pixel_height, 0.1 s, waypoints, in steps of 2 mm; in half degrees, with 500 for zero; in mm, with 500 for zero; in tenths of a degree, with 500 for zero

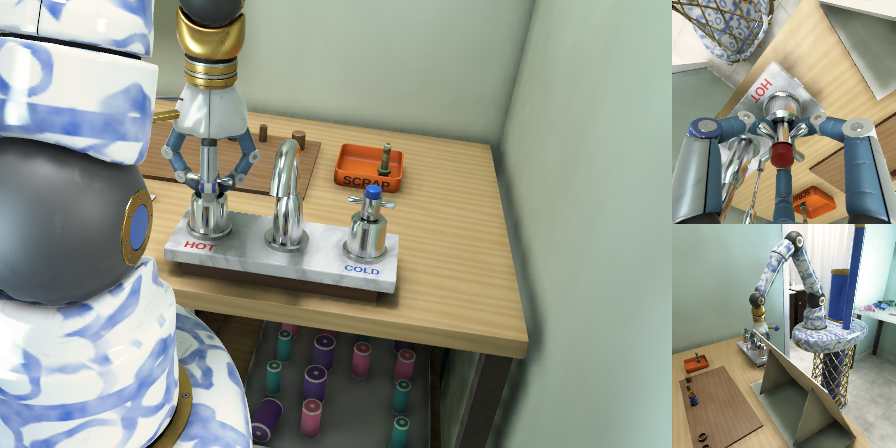R -118 425 747, 0 100 0, -11 0 99, 22, tips 0 -22 132, 17 9 133, -15 8 132. Base. Camera 1372, 5 52 85, 100 -10 0

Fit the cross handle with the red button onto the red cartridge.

R210192474500500500514t500492500i508505500m491505500 B500500500
